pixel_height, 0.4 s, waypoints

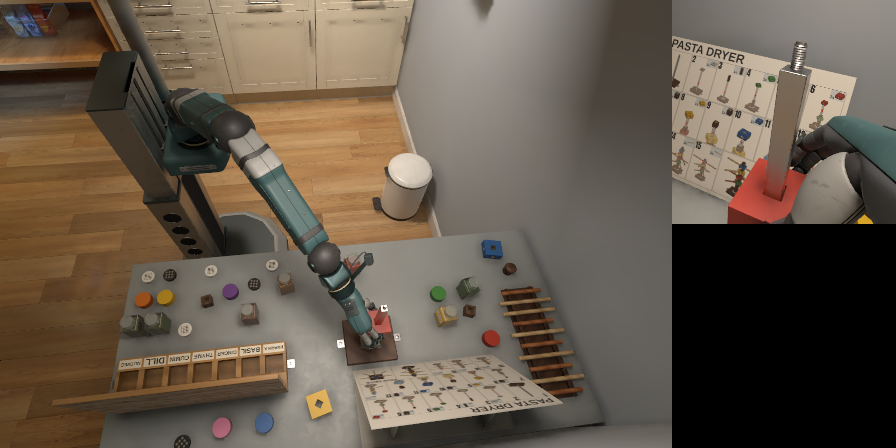R 132 914 250, 54 84 3, 11 -3 -99, 51, tips 15 12 124, 21 78 126, 4 78 125. Base. Camera 1115, 3 86 51, 100 -3 0

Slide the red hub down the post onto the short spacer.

R375324194500500500485t501514499i500490499m500494499 B500500500
